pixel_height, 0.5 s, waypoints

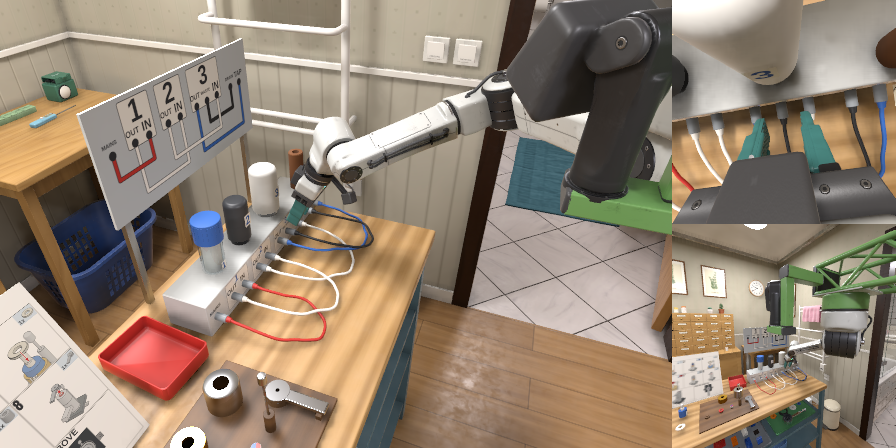R -90 619 910, -39 91 16, 37 0 93, 38. Base. Camera 712, 0 58 81, 100 0 0

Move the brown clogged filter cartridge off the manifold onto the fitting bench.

R306148209502500507520 B500500500
